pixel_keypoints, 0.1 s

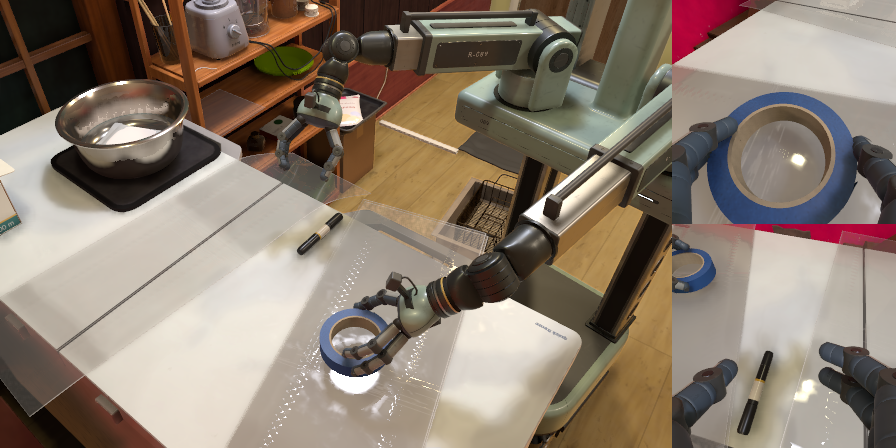R -65 -113 1142, -30 95 -2, -93 -29 22, 68, tips 0 -48 146, 12 37 147, -12 37 147. L 38 182 964, -80 42 43, 11 -60 79, 104, tips 0 64 146, 12 -47 149, -12 -67 146. Camera 1706, 0 -74 -68

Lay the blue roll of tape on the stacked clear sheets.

R484352480483448500452433501t500509500i500488500m500488500 L569639516512641508506715521t500485502i500500500m500524503
